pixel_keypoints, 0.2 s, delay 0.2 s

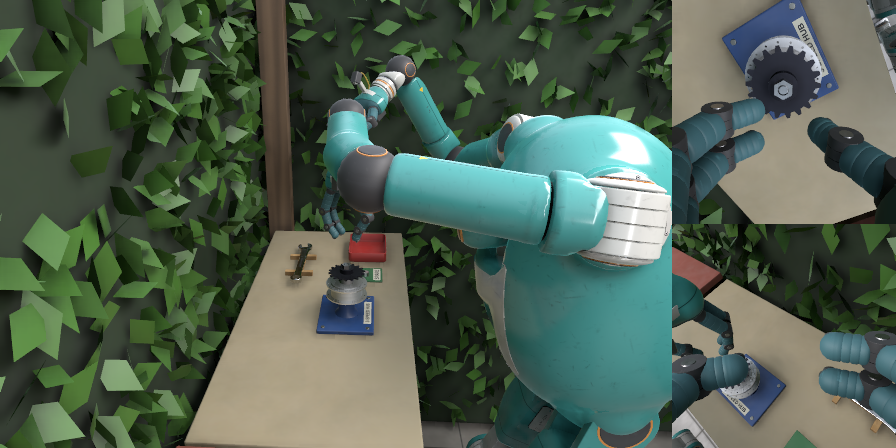R 13 -201 1244, -61 72 -33, -61 -16 77, 40, tips 0 -29 130, 12 28 130, -12 28 130. L 21 16 1127, 0 93 38, 81 22 -54, 27, tips 0 24 145, 12 -20 146, -12 -20 146. Base. Camera 652, -1 -92 -39

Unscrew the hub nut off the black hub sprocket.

R514364510483419525472412533t500499500i500500500m500500500 L510443508515528512504523503t500492497i500506499m500506499 B500500500
